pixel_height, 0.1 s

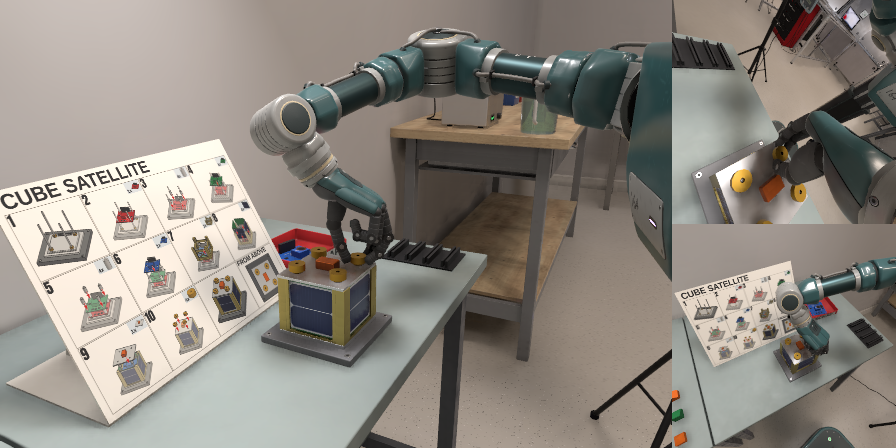R 29 296 759, 0 100 -1, 99 0 10, 17, tips 15 31 124, 24 63 125, 7 64 125, -10 40 64, -21 39 59. Base. Camera 420, 0 31 95, 100 1 0

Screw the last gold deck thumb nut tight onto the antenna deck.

R356253123500548500484t502513496i499493498m499493497r500500497l501500498 B500500500
